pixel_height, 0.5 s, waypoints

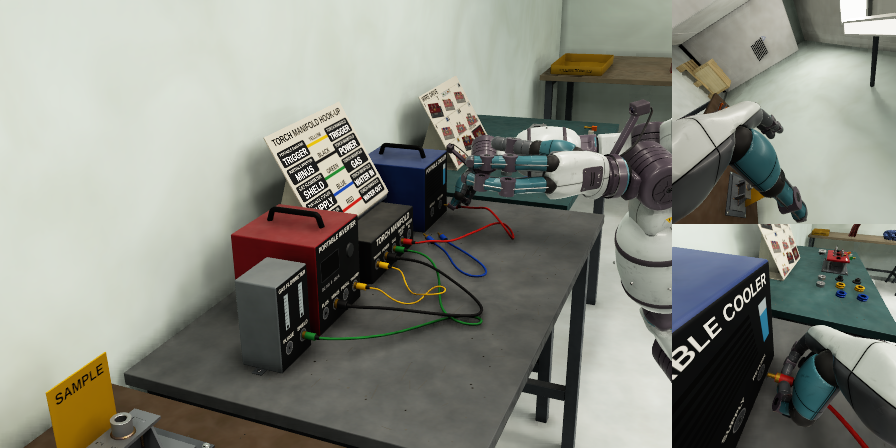R 325 847 2277, -46 89 4, 42 18 89, 2, tips 27 41 133, 29 70 136, 9 56 78. L 211 333 1115, -90 -10 42, 42 2 91, 119, tips 21 14 152, 30 -130 154, 6 -130 154. Base. Camera 881, -2 36 93, 100 4 0

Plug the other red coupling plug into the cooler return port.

R450207036500500500498t503517492i502483490m500500500 L489155547500501500500t500500500i500500500m500500500 B500500500
